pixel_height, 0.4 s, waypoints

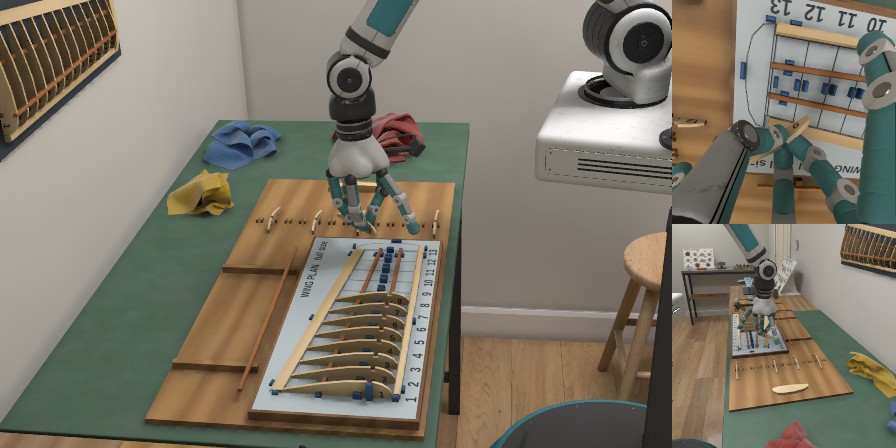R 10 749 1469, 6 99 -8, -81 0 -59, 2, tips 0 -8 146, 91 -30 144, 7 7 147, -6 7 147, -96 -31 142. Base. Camera 840, -2 46 89, 100 5 0

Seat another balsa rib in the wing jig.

R373233091500466500498t500507496i498500501m495494496r506493495l500500500 B500500500
